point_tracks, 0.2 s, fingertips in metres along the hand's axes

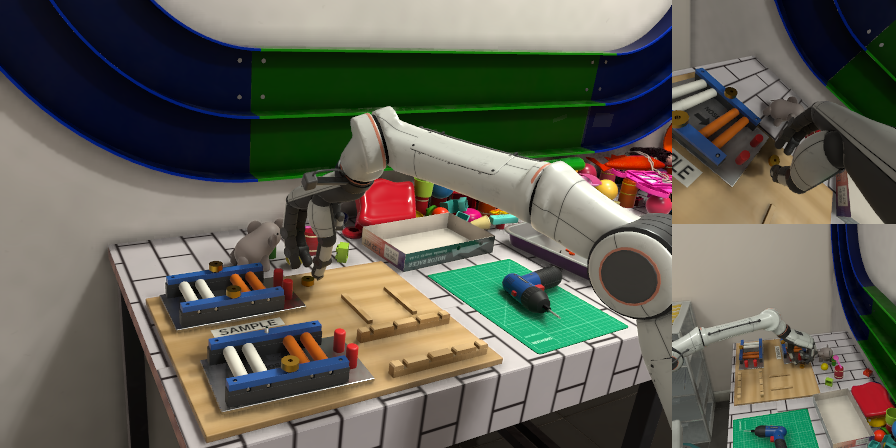R -48 70 1122, -7 93 37, -58 -34 74, 30, tips 21 41 177, 34 92 178, 9 92 178, -14 57 94, -31 56 84. Camera 539, 7 -93 -37
0: (312.0, 198.9, 1.077)
1: (316.3, 267.3, 1.104)
2: (300.9, 256.6, 1.140)
3 thumb: (0.021, 0.041, 0.177)
4 index: (0.034, 0.092, 0.178)
5 middle: (0.009, 0.092, 0.178)
6 ring: (-0.014, 0.057, 0.094)
7 little: (-0.031, 0.056, 0.084)

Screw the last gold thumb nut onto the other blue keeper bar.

0: (312.0, 199.1, 1.076)
1: (316.1, 267.6, 1.103)
2: (300.8, 256.7, 1.140)
4 index: (0.034, 0.091, 0.177)
5 middle: (0.009, 0.092, 0.179)
7 little: (-0.030, 0.056, 0.084)
